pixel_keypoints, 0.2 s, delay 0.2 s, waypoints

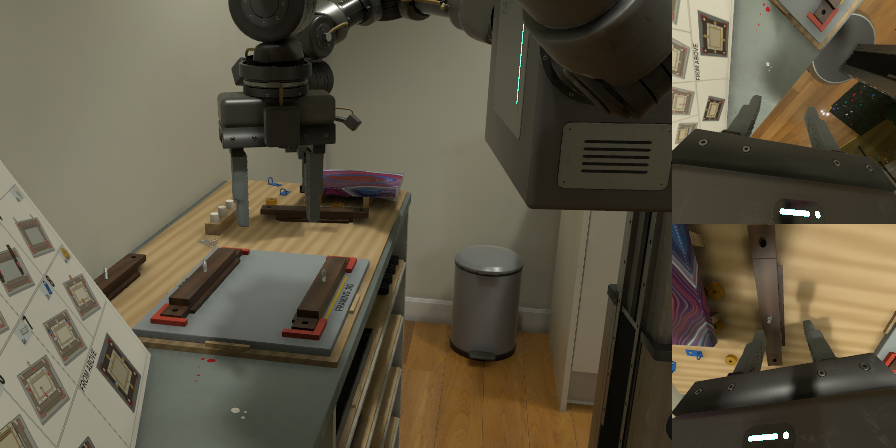R -51 -65 1437, 0 95 31, 12 31 -94, 52. L -60 -13 774, -1 95 32, 97 -7 21, 62. Base. Camera 472, 1 -95 -32

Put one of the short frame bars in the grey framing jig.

R478363517480445517476461517 L438307501479477501401484500
